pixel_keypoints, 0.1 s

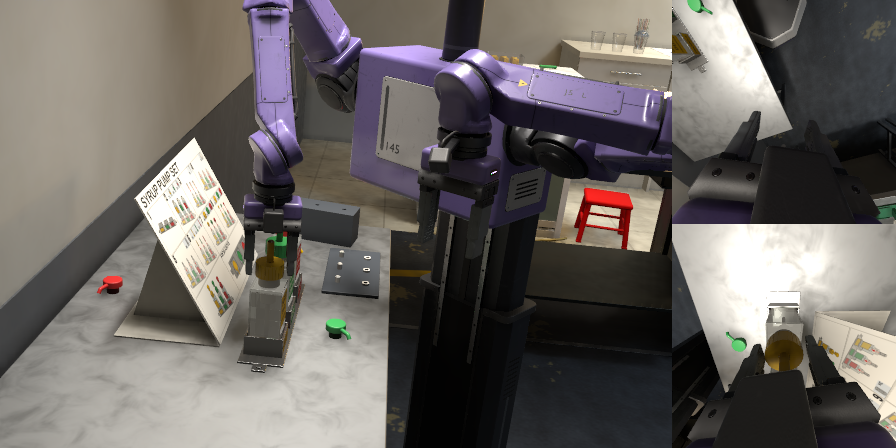R -114 72 1341, -8 93 35, -99 -3 -13, 59. L 154 22 1059, -8 93 35, 79 27 -55, 64. Base. Camera 705, 8 -93 -35

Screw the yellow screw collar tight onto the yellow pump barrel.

R437463500456561503410561497 L624395500 B500500500
